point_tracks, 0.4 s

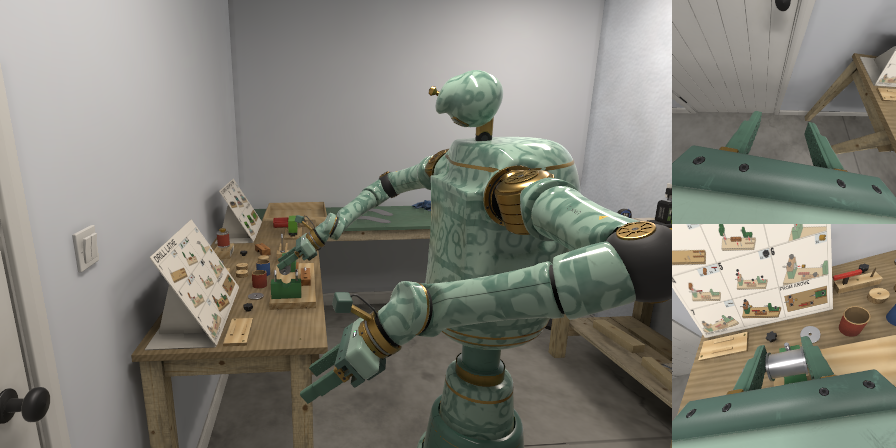R -179 128 1439, -81 57 8, -7 -24 97, 48. L -35 252 704, -75 60 27, 14 -25 96, 61. Base. Camera 619, -1 -97 -24
0: (310.3, 241.1, 1.429)
1: (280.4, 265.3, 1.406)
2: (281.4, 258.6, 1.472)
10: (370.7, 339.6, 0.672)
11: (317.8, 365.1, 0.743)
12: (308.2, 394.9, 0.665)
base: (0.000, 0.000, 0.000)

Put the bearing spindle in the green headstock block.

0: (311.1, 246.5, 1.435)
1: (281.4, 270.1, 1.418)
2: (282.2, 264.2, 1.473)
10: (371.0, 339.7, 0.672)
11: (318.0, 365.1, 0.743)
12: (308.4, 395.0, 0.665)
